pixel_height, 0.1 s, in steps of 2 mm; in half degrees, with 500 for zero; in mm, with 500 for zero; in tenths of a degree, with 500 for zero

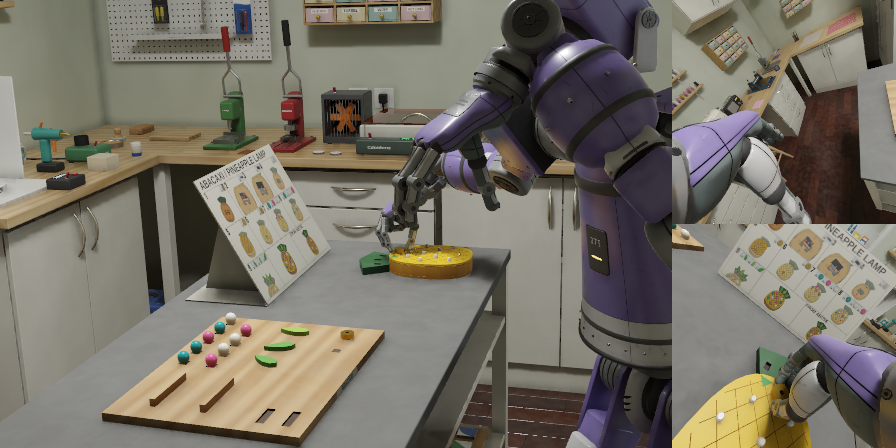R 120 655 2218, 1 100 0, -98 1 21, 23, tips 15 28 124, 24 63 126, 7 69 125, -10 40 66. L 117 288 1125, 0 100 0, 93 0 37, 96, tips 15 12 123, 21 -106 124, 4 -106 125, -13 -107 122. Base. Camera 1569, -1 26 97, 100 4 0

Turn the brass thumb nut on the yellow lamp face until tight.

R398245457500500500496t501502499i500498499m500498499r500500500 L446206641 B500500500
